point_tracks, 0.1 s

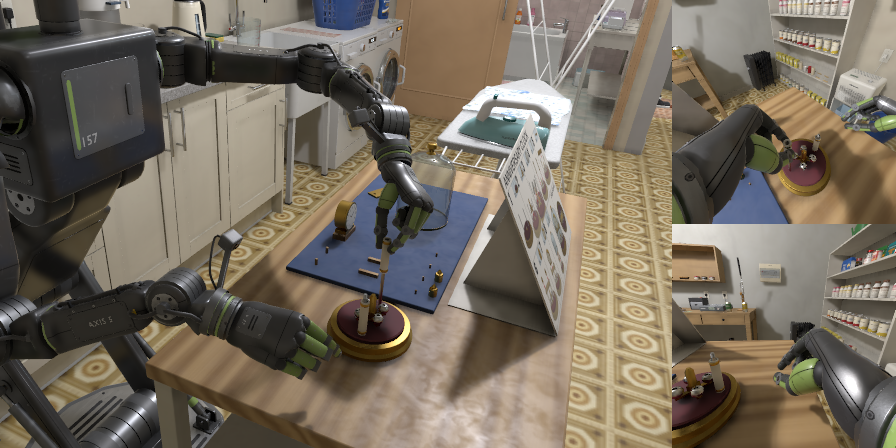R -11 177 767, 69 50 52, 62 -6 -78, 0, tips 15 37 124, 16 57 126, 6 44 75, -10 40 66, -21 39 59. L 84 32 888, -37 93 1, -73 -30 61, 1, tips 15 -35 124, 16 -58 125, 6 -45 63, -10 -43 56, -22 -42 51. Base. Camera 596, 6 -88 -47
0: (262.2, 313.6, 0.705)
1: (323.1, 348.4, 0.775)
2: (331.8, 350.1, 0.760)
3: (0.015, 0.037, 0.124)
4: (0.016, 0.057, 0.126)
5: (0.006, 0.044, 0.075)
6: (-0.010, 0.040, 0.066)
7: (-0.021, 0.039, 0.059)
10: (414.7, 174.2, 0.887)
11: (381.9, 240.8, 0.895)
12: (392.2, 245.1, 0.882)
13: (0.015, -0.035, 0.124)
14: (0.016, -0.058, 0.125)
15: (0.006, -0.045, 0.063)
16: (-0.010, -0.043, 0.056)
17: (-0.022, -0.042, 0.051)
base: (0.000, 0.000, 0.000)

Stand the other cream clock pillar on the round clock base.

0: (262.2, 313.7, 0.705)
1: (323.0, 348.5, 0.775)
2: (331.9, 350.3, 0.759)
6: (-0.010, 0.041, 0.066)
10: (413.7, 182.7, 0.894)
11: (381.4, 248.8, 0.902)
12: (391.1, 252.9, 0.890)
13: (0.016, -0.047, 0.120)
14: (0.018, -0.046, 0.121)
16: (-0.010, -0.044, 0.056)
17: (-0.021, -0.041, 0.052)
